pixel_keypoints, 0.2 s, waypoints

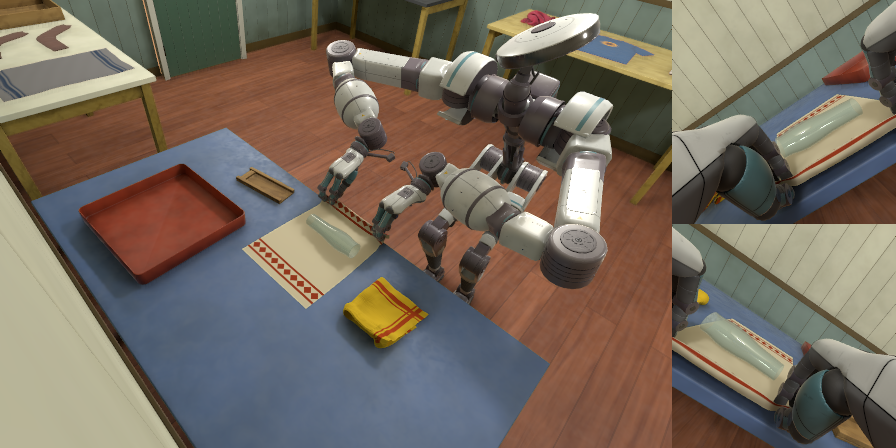R -9 -85 1289, -34 83 44, -62 15 -77, 3, tips 22 51 151, 30 69 154, 6 81 153. L 137 25 1193, -35 83 43, 62 -14 77, 1, tips 22 -50 152, 30 -68 154, 6 -75 154. Base. Camera 877, 8 -71 -70

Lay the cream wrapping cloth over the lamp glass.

R500407459491456467489458473t501511496i500490497m500500500 L551457458539507466536508472t501492498i500507498m500502499 B500500500
